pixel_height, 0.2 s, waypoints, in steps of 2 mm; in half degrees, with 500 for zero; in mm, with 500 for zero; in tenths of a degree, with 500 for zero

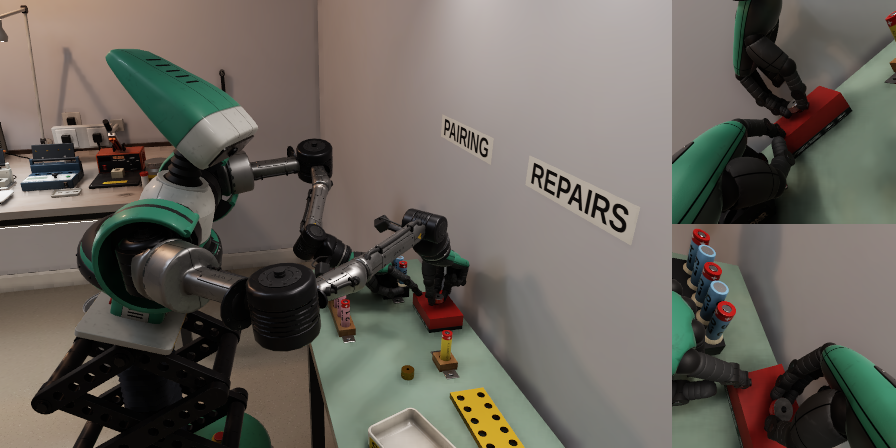R 204 551 917, -1 100 -2, 61 2 79, 16, tips 17 30 124, 24 60 125, 6 63 125, -9 40 64, -21 39 57. L 114 587 963, 41 91 -1, -91 41 -2, 0, tips 33 -78 95, 28 -110 121, 5 -40 64, -10 -38 59, -22 -38 54. Base. Camera 1402, 0 39 92, 100 1 0

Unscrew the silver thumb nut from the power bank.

R436295426501457500484t499509497i499494498m500496498r500500497l501501498 L389301404501500503500t500500500i499511504m500499500r500500500l500500500 B500500500
